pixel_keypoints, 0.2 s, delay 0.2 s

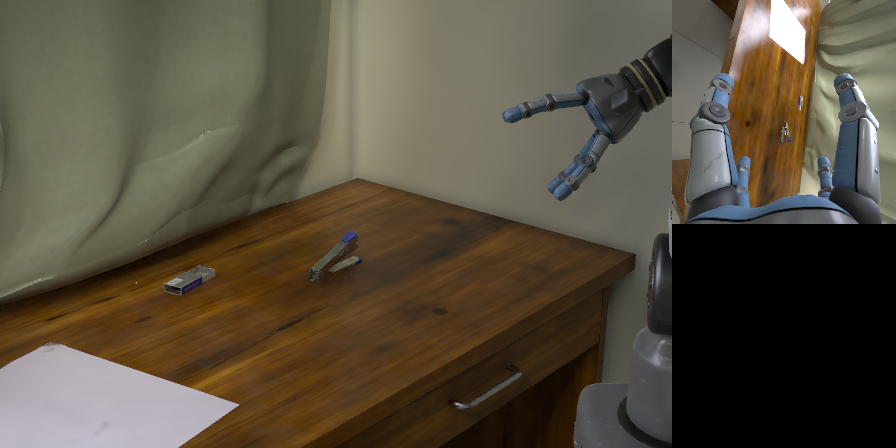R 236 -85 1318, -83 53 15, -29 -66 69, 126, tips 0 -72 123, 72 0 123, 0 72 123, -72 0 123. Camera 631, -1 -94 -35

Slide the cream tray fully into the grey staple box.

R732315516659434523634360518t500516500i481500500m500481500r519500500
